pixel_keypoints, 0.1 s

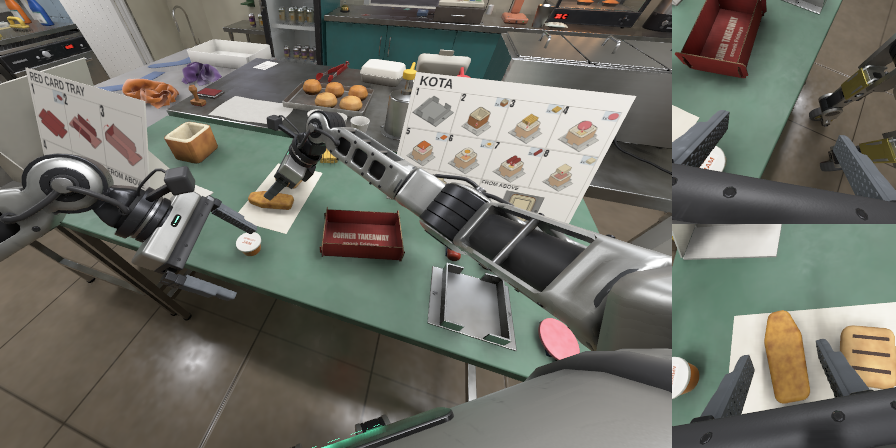R -153 -98 609, -64 42 64, 16 -74 65, 66. L -159 55 396, 64 48 59, -8 81 -58, 110. Base. Head -15 49. Camera 463, 0 -65 -76

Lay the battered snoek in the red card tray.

R460416550430472545441440541 L323495501 B500500500 E500500
